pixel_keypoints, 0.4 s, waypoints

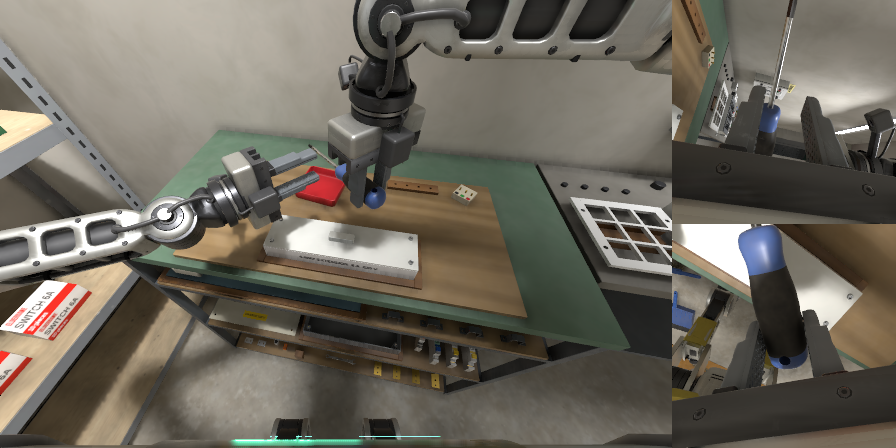R 48 -48 369, 0 64 77, 81 -45 37, 33. L -44 -94 403, 81 -45 37, -3 -67 -74, 33. Base. Head 0 50. Camera 451, 0 -64 -77

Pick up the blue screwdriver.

R541335499520460505542443495 L441441577 B500500500 E500500
